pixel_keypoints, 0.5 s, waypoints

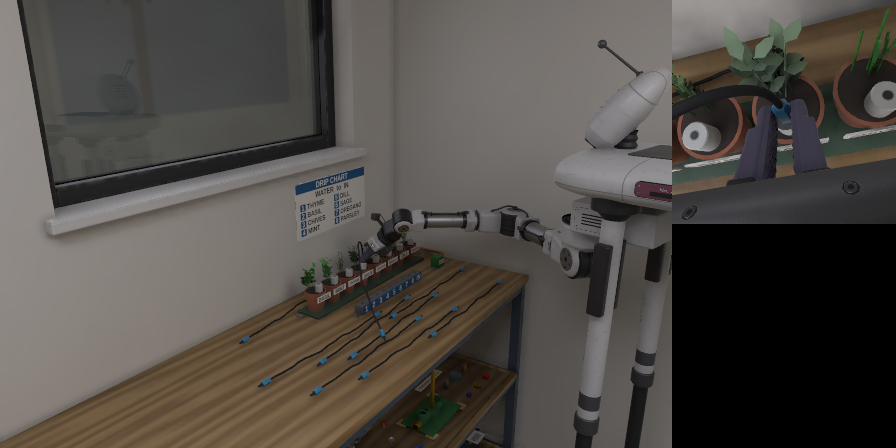R 102 119 1987, -52 58 62, 62 -24 74, 13. Base. Camera 1660, -3 -96 -28

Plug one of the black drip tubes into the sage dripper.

R547520500524551498531546502 B500500500
